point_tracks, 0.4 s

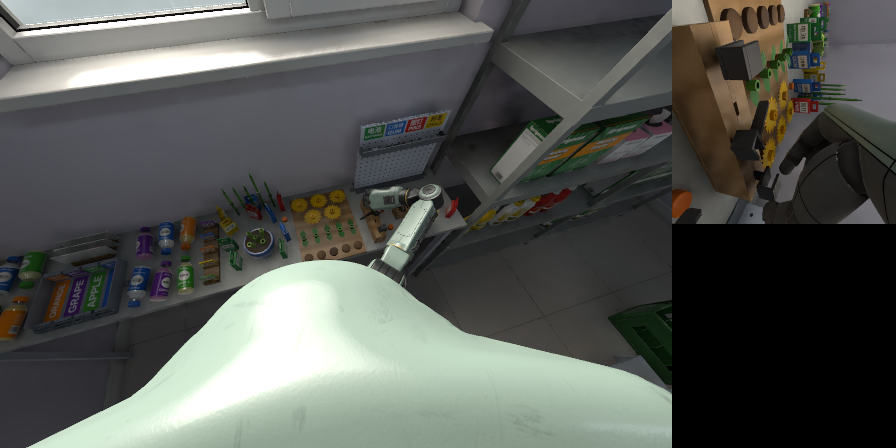R 152 -112 943, -21 -32 93, -96 23 -14, 21, tips 19 28 148, 20 84 150, 8 52 89, -13 48 79. Base. Camera 1679, 0 -50 -87
0: (382.6, 202.9, 0.832)
1: (375.6, 195.2, 0.946)
2: (366.5, 197.3, 0.940)
3: (0.019, 0.028, 0.148)
4: (0.020, 0.084, 0.150)
5: (0.008, 0.052, 0.089)
6: (-0.013, 0.048, 0.079)
base: (0.000, 0.000, 0.000)

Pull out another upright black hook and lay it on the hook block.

0: (381.8, 203.3, 0.840)
1: (375.1, 195.6, 0.954)
2: (366.0, 197.7, 0.948)
3: (0.019, 0.029, 0.148)
4: (0.019, 0.084, 0.150)
5: (0.008, 0.052, 0.090)
